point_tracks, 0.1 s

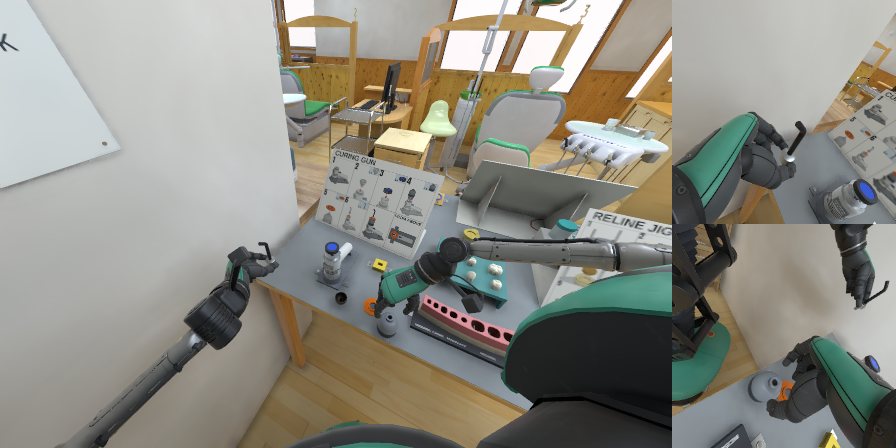R 139 218 551, 0 76 65, -99 8 -9, 36, tips 15 12 124, 15 83 126, 6 43 76, -10 40 66, -22 39 60. L -165 93 554, 50 1 87, 79 41 -46, 9, tips 15 -31 124, 15 -65 125, 7 -45 65, -10 -42 58, -22 -41 53. Base. Head -20 40. Camera 612, 0 -76 -65
0: (401.0, 282.7, 0.473)
1: (402.7, 310.1, 0.553)
2: (380.5, 312.8, 0.548)
3: (0.015, 0.012, 0.124)
4: (0.015, 0.083, 0.126)
5: (0.006, 0.043, 0.076)
6: (-0.010, 0.040, 0.066)
7: (-0.022, 0.039, 0.060)
10: (223.1, 269.1, 0.451)
11: (272.2, 263.6, 0.548)
12: (264.6, 257.9, 0.561)
13: (0.015, -0.031, 0.124)
14: (0.015, -0.065, 0.125)
15: (0.007, -0.045, 0.065)
16: (-0.010, -0.042, 0.058)
17: (-0.022, -0.041, 0.053)
base: (0.000, 0.000, 0.000)
head: (-0.349, 0.699)

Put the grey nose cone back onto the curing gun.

0: (400.9, 282.7, 0.473)
1: (410.3, 309.2, 0.555)
2: (372.6, 313.7, 0.546)
3: (0.015, -0.009, 0.124)
4: (0.021, 0.101, 0.125)
5: (0.005, 0.083, 0.122)
7: (-0.021, 0.039, 0.059)
10: (223.1, 269.1, 0.451)
11: (271.0, 262.7, 0.550)
12: (265.7, 258.8, 0.559)
13: (0.015, -0.037, 0.123)
14: (0.016, -0.059, 0.124)
15: (0.007, -0.045, 0.064)
17: (-0.021, -0.041, 0.053)
